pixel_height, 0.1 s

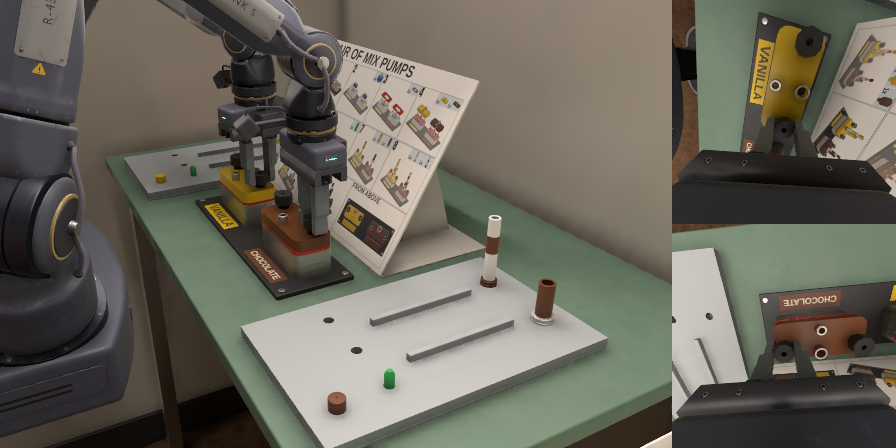R -35 367 799, 0 100 0, -47 0 89, 27. L -129 366 975, 0 100 0, 80 0 60, 26. Base. Camera 439, 0 42 91, 100 1 0

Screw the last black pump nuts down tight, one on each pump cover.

R312220072499556500473 L259174073500555500474 B500500500
